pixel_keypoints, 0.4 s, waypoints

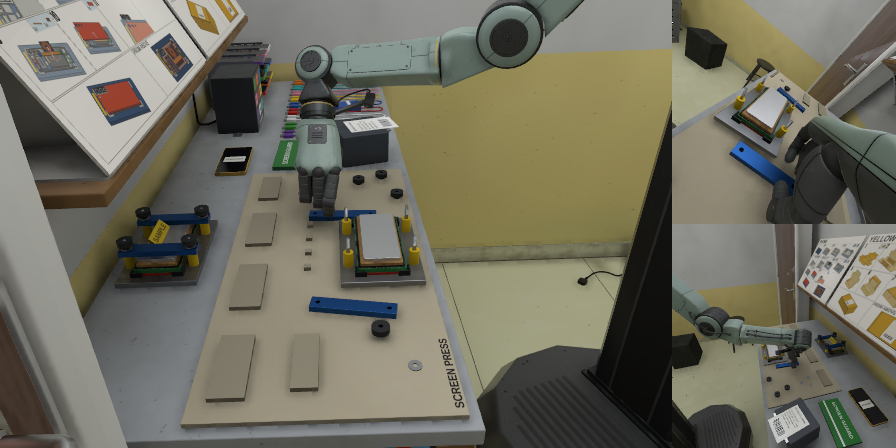R -12 -28 1000, 3 88 48, -5 48 -87, 18, tips 22 30 129, 23 82 131, 7 52 89, -13 48 80. Base. Camera 504, -3 -86 -50

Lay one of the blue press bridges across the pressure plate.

R490403512493483513492500509t500500499i500500500m500500500r500500500 B500500500
